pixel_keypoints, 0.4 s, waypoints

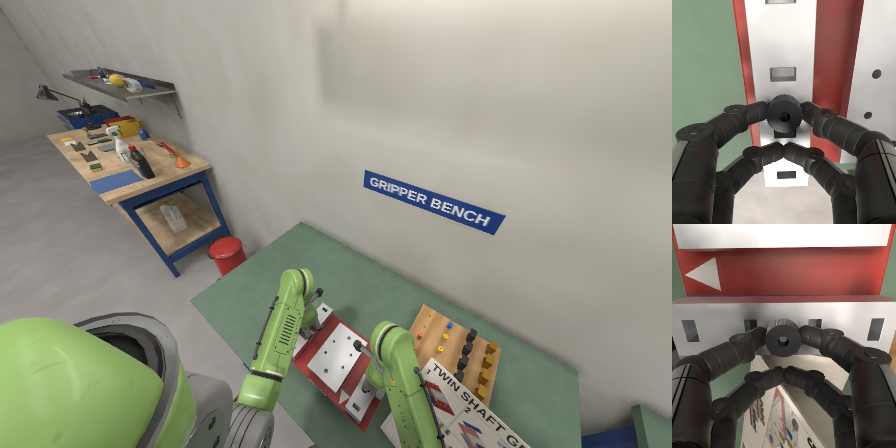R 121 451 641, 0 77 64, 60 -51 61, 21, tips 18 -19 146, 18 19 147, -18 5 142, -18 -5 142. L -103 353 755, 0 77 64, 75 42 -51, 22, tips 19 19 147, 18 -19 147, -18 -6 142, -18 6 142. Base. Camera 896, 0 -77 -64

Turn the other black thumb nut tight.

R547711499536745494545721503t500498500i500502500m500502500r500498500 L465627499474663496464648502t500502500i500498500m500499500r500502500 B500500500
